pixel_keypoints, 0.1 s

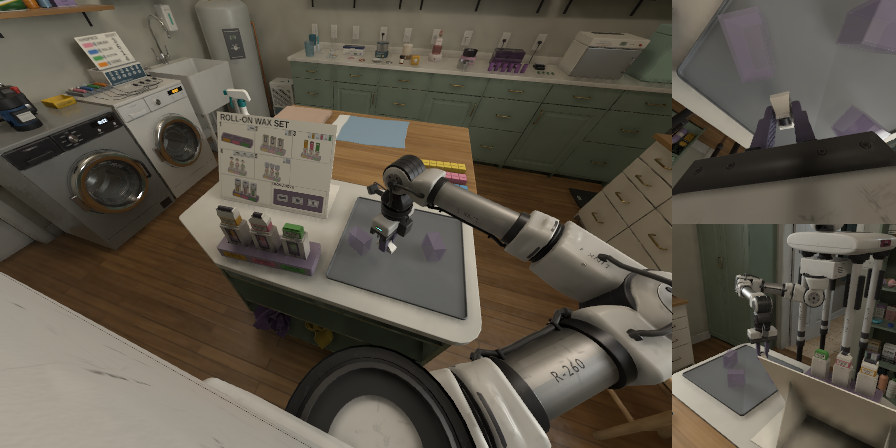R 138 54 612, 1 68 73, 71 -52 47, 23. Base. Camera 564, 0 -68 -74

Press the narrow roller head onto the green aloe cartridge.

R534459406525520420533508418
